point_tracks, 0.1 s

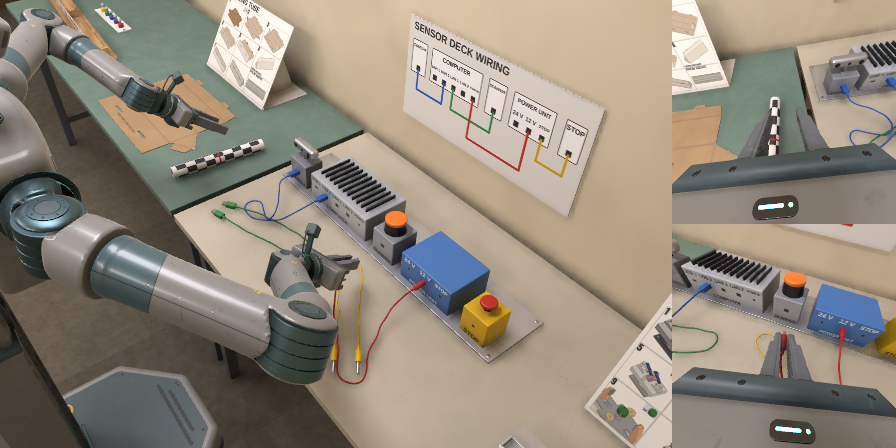R 34 90 1389, 52 -1 85, 77 43 -47, 11. L -339 -284 1696, 62 17 77, 59 54 -60, 45. Base. Camera 1100, -1 -74 -68
0: (321.9, 265.0, 1.287)
1: (344.4, 258.3, 1.396)
2: (354.7, 264.4, 1.382)
10: (183.5, 111.3, 1.604)
11: (222.8, 129.5, 1.677)
12: (212.1, 119.5, 1.716)
base: (0.000, 0.000, 0.000)

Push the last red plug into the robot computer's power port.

0: (308.1, 241.1, 1.334)
1: (335.7, 241.2, 1.437)
2: (341.4, 245.3, 1.426)
10: (183.4, 111.3, 1.604)
11: (222.8, 129.5, 1.677)
12: (212.1, 119.5, 1.716)
